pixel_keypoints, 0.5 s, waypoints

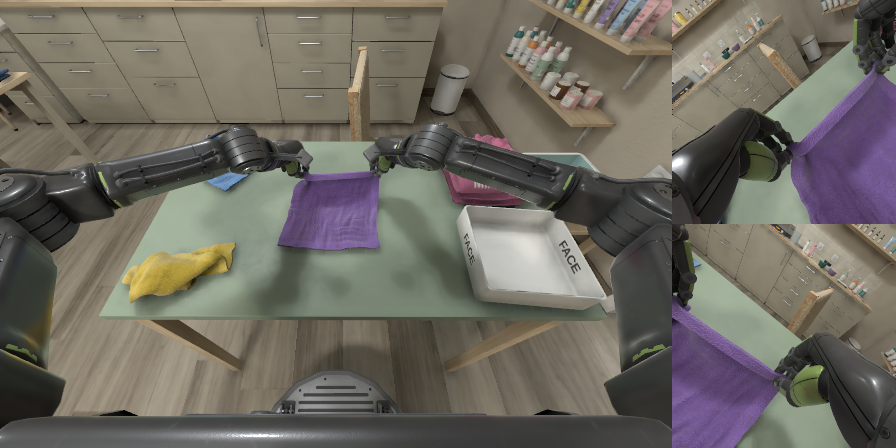R 105 -135 661, -15 46 88, -20 -88 43, 0, tips 17 44 122, 21 59 126, 4 54 124, -12 52 122, -27 53 109. L -93 -125 654, 15 46 87, -23 88 -42, 0, tips 17 -49 121, 26 -61 126, 5 -49 122, -13 -51 121, -27 -53 109. Base. Head 0 52. Camera 521, 0 -61 -79

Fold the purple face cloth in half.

R552373569538426557536415561t502526486i499480492m501494497r500500500l500500500 L452376568464429558466420558t503479488i494522491m500502499r500500500l500500500
